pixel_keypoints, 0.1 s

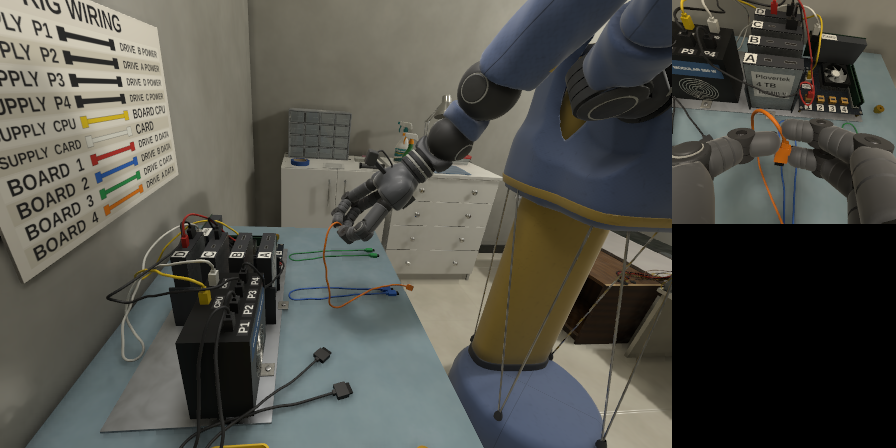R 6 13 599, -74 62 27, -8 -48 88, 3, tips 0 -15 158, 15 6 159, -15 14 160. Base. Camera 1231, 7 -91 -41

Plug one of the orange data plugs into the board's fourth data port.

R545462481492513473492505465t500509495i500494496m500490495 B500500500
